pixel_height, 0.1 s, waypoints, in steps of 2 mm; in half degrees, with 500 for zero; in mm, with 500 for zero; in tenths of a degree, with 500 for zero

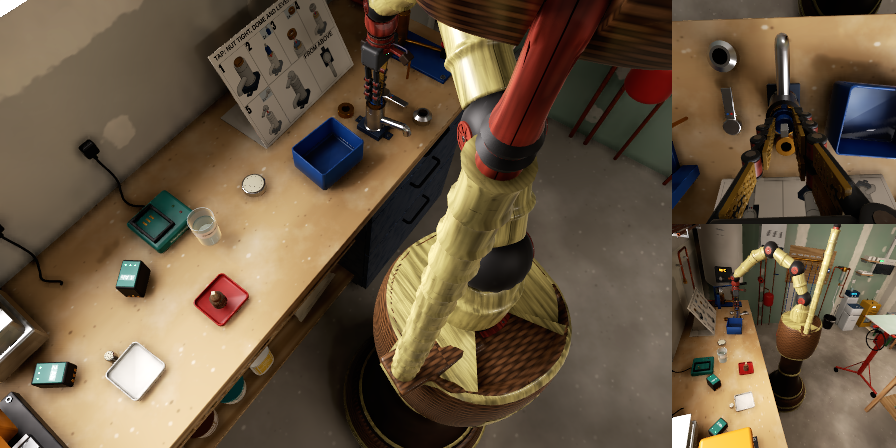R 88 999 939, 0 100 -1, -61 -1 -80, 22. Base. Camera 2048, -2 88 47, 100 2 0

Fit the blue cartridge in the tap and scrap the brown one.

R376093522500499500478 B500500500
